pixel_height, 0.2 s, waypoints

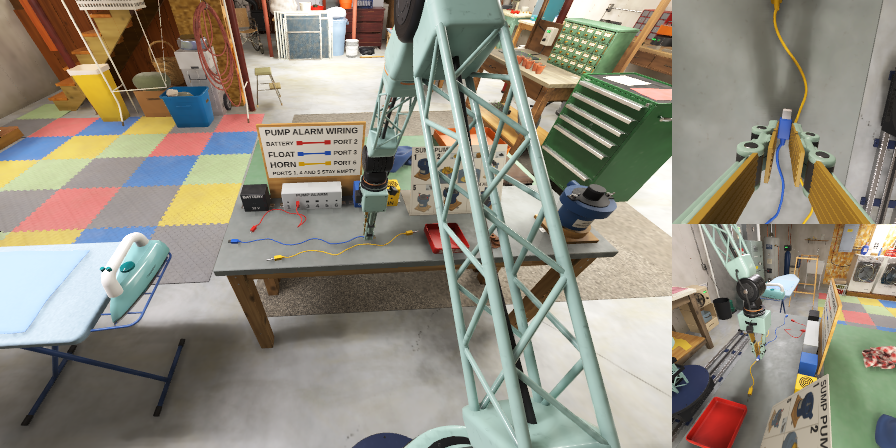R 128 773 749, 0 100 1, 4 1 -100, 17. Camera 824, 0 69 72, 100 0 0

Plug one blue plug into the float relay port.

R367226063499478500483
